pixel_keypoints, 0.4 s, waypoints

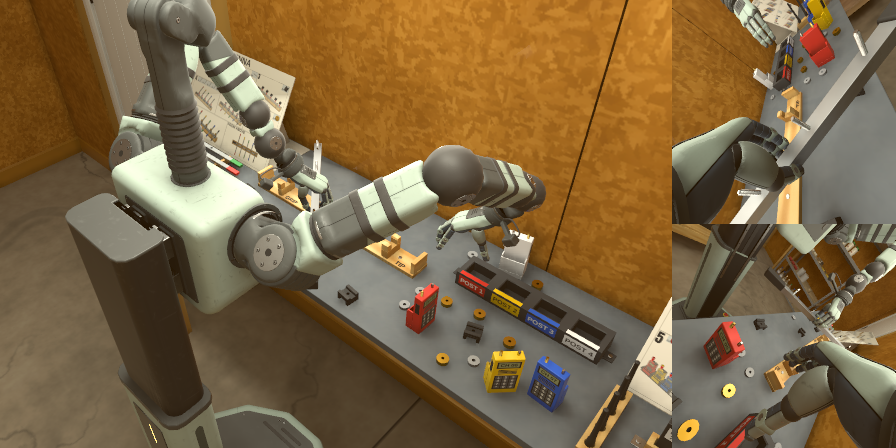R 268 56 1252, 2 75 66, -91 -26 32, 81, tips 13 -10 103, 18 89 104, 3 90 105, -11 90 102. L -51 -35 1429, 2 76 65, -100 -5 8, 15, tips 14 -26 104, 17 -53 105, 3 -53 105, -10 -52 103. Base. Camera 1031, -2 -76 -65

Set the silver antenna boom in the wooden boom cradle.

R632473500 L474414503472472505479476501t500481493i500511496m500505498r500503499 B500500500
